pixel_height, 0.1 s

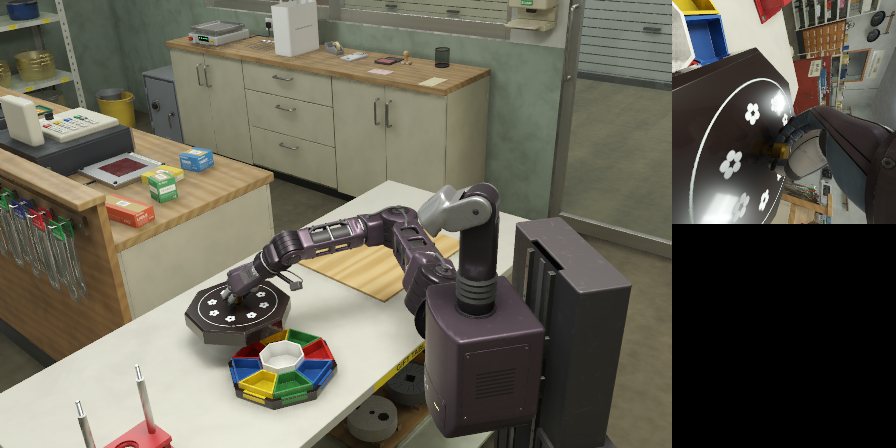R -280 878 1348, -35 78 51, -82 0 -57, 20, tips 13 23 105, 21 55 105, 6 55 105, -9 35 47, -18 35 43. Base. Camera 1013, -2 46 89, 100 5 0

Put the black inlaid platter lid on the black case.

R249307134499480499485t501517495i498491497m500492497r500500500l500500500 B500500500
